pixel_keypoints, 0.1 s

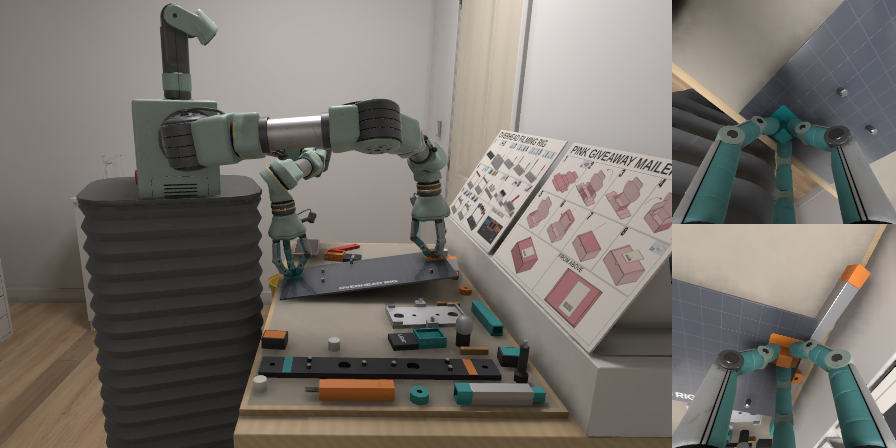R 248 70 1201, 12 96 25, 97 -6 -25, 13, tips 0 -13 146, 14 8 146, -12 7 146. L -109 117 1203, 12 96 25, 97 -6 -25, 13, tips 0 13 146, 13 -7 146, -13 -7 146. Base. Camera 455, 1 -97 -25

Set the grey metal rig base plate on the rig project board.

R591468497591537496599536499t500521488i473485480m525486481 L448498500460565501453566499t500479487i474514481m527515480 B500500500
